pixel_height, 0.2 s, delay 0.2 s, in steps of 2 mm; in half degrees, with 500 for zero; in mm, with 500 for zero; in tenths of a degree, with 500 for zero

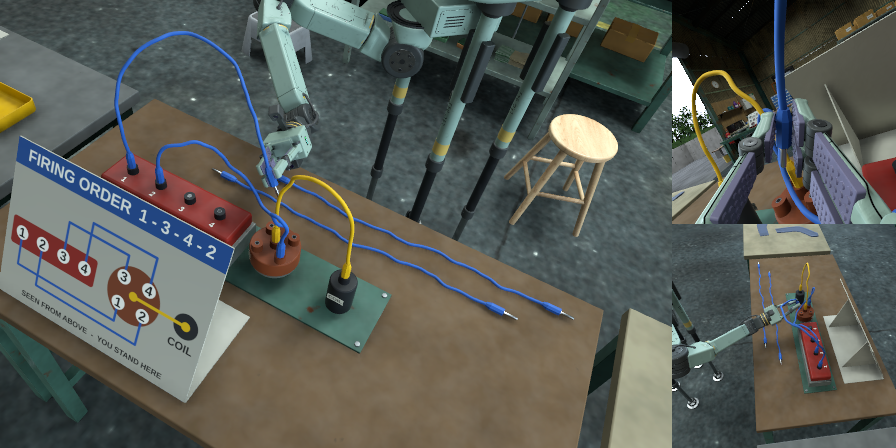R -31 686 699, -20 -27 -94, -89 46 6, 14. Base. Camera 1742, 10 76 64, 99 -13 0

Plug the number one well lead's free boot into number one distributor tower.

R252184530521481538486 B500500500
